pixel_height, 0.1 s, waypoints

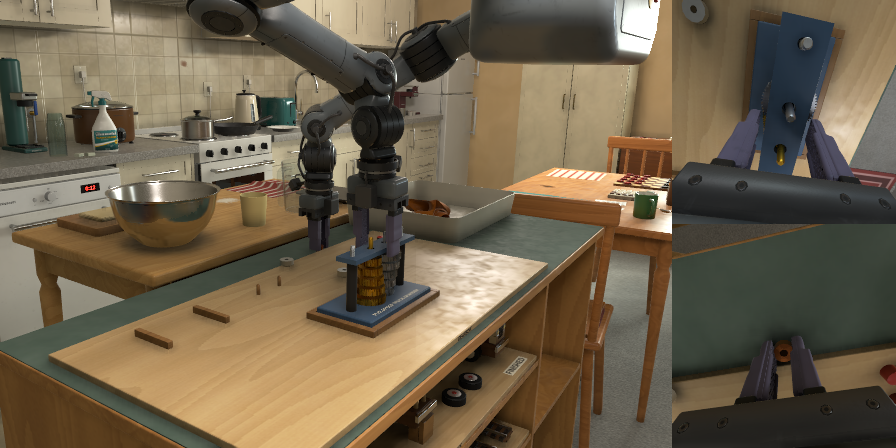R -36 404 1399, 0 100 0, 58 0 81, 20. L 75 299 1025, 3 100 3, 82 -1 -58, 52. Base. Camera 425, 0 25 97, 100 -1 0

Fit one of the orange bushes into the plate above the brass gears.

R318243021500499500490 L377238138499499500500 B500500500
